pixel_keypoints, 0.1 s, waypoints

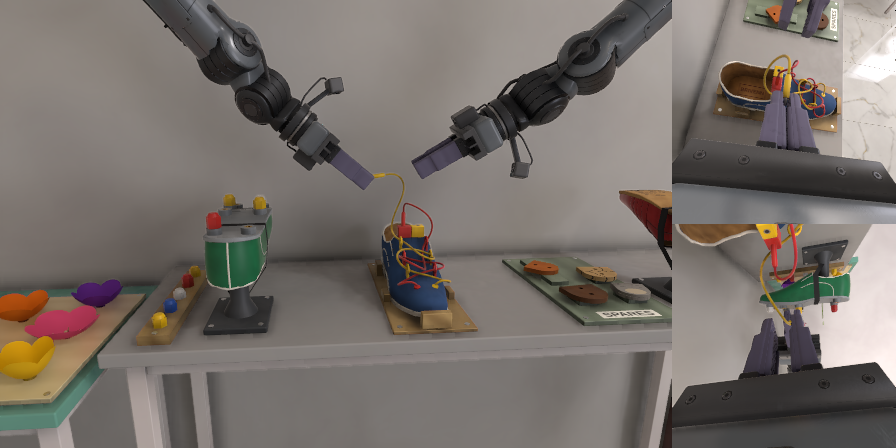R 144 -96 746, -85 50 19, -2 33 -94, 18. L 45 -76 747, 77 60 20, 6 24 -97, 6. Base. Camera 311, -2 -97 -24

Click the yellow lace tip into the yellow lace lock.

R652360528582401507588405507 L485380516546439516544435509 B500500500
